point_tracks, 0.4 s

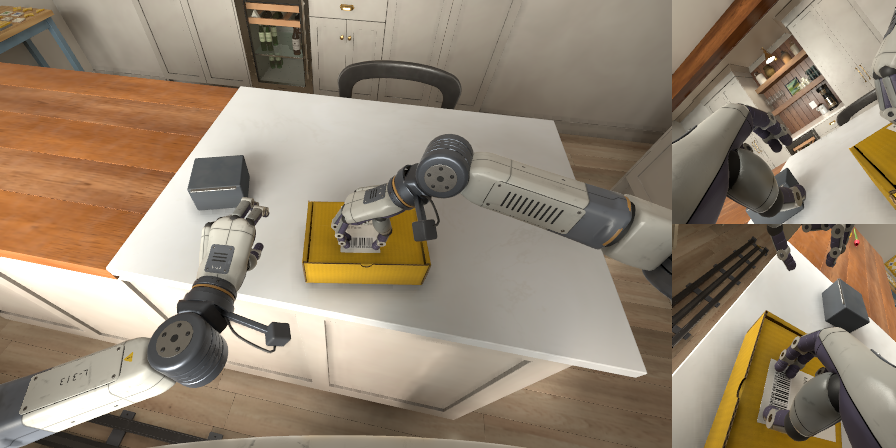R 48 34 606, 0 62 79, -98 -16 13, 40, tips 15 19 124, 24 74 125, 6 75 125, -10 40 66, -22 39 60. L -133 12 551, 10 -21 97, -8 97 21, 46, tips 14 -16 125, 23 -77 125, 6 -78 125, -10 -40 66, -21 -39 59. Base. Head 0 52. Camera 592, 0 -62 -79
0: (365.0, 197.7, 0.512)
1: (376.1, 243.4, 0.602)
2: (344.9, 238.1, 0.610)
3: (0.015, 0.019, 0.124)
4: (0.024, 0.074, 0.125)
5: (0.006, 0.075, 0.125)
6: (-0.010, 0.040, 0.066)
7: (-0.022, 0.039, 0.060)
10: (228.2, 249.8, 0.434)
11: (257.3, 248.1, 0.558)
12: (258.3, 211.1, 0.544)
13: (0.014, -0.016, 0.125)
14: (0.023, -0.077, 0.125)
15: (0.006, -0.078, 0.125)
16: (-0.010, -0.040, 0.066)
17: (-0.021, -0.039, 0.059)
base: (0.000, 0.000, 0.000)
head: (-0.001, 0.908)

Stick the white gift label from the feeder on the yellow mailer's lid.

0: (364.5, 199.5, 0.518)
1: (375.6, 244.5, 0.608)
2: (344.7, 239.3, 0.616)
7: (-0.021, 0.039, 0.059)
10: (228.6, 249.5, 0.436)
11: (257.5, 248.0, 0.559)
12: (258.5, 210.9, 0.545)
13: (0.015, -0.017, 0.125)
16: (-0.010, -0.040, 0.065)
17: (-0.022, -0.039, 0.059)
